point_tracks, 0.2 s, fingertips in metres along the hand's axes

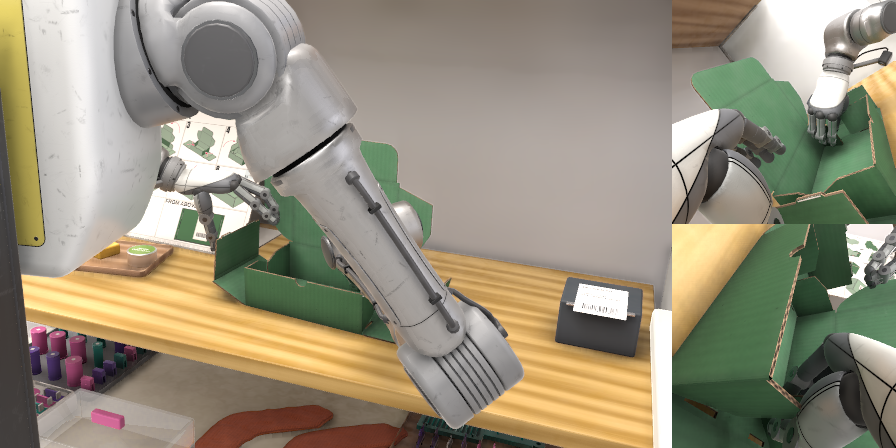R 71 120 1277, 38 61 69, -74 -25 63, 0, tips 18 44 132, 25 57 135, 6 54 135, -11 53 129. L -167 14 1321, 46 85 27, -89 43 16, 104, tips 9 10 133, 25 -112 135, 7 -113 135, -11 -113 131. Base. Camera 540, 3 -95 -31
0: (350.6, 251.6, 1.194)
1: (380.3, 294.0, 1.271)
2: (371.3, 290.4, 1.283)
3 thumb: (0.018, 0.044, 0.132)
4 index: (0.025, 0.057, 0.135)
5 middle: (0.006, 0.054, 0.135)
6 ring: (-0.011, 0.053, 0.129)
10: (208.2, 172.6, 1.289)
11: (212.1, 245.2, 1.331)
12: (272.0, 215.7, 1.312)
13 thumb: (0.009, 0.010, 0.133)
14 index: (0.025, -0.112, 0.135)
15 middle: (0.007, -0.113, 0.135)
16 ring: (-0.011, -0.113, 0.131)
base: (0.000, 0.000, 0.000)

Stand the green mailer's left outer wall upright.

0: (351.3, 255.9, 1.196)
1: (380.9, 298.2, 1.272)
2: (372.0, 294.6, 1.285)
3 thumb: (0.024, 0.079, 0.112)
4 index: (0.020, 0.033, 0.122)
5 middle: (0.005, 0.039, 0.126)
6 ring: (-0.011, 0.052, 0.129)
10: (204.3, 200.7, 1.306)
11: (217.5, 271.0, 1.348)
12: (272.2, 235.2, 1.325)
